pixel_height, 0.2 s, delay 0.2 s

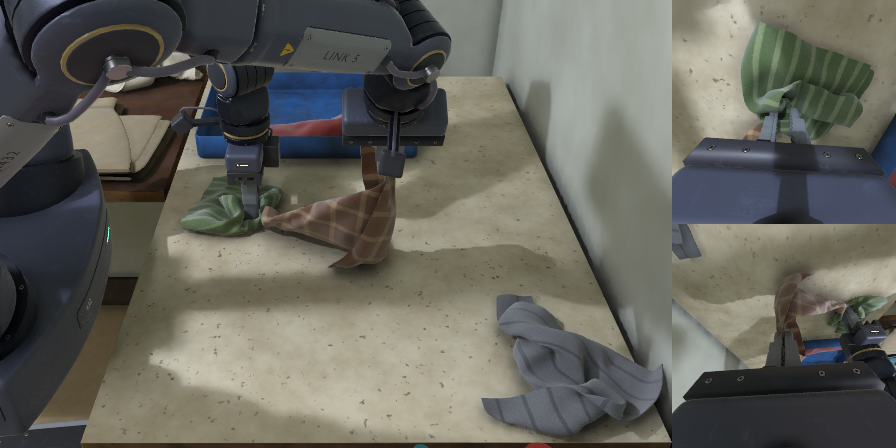R 63 434 724, 0 87 49, -100 0 1, 2. L -125 592 858, 0 100 0, 1 0 100, 16. Base. Camera 611, 0 59 81, 100 0 0

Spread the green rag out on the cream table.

R389170160499500500501 L250201018500500500501
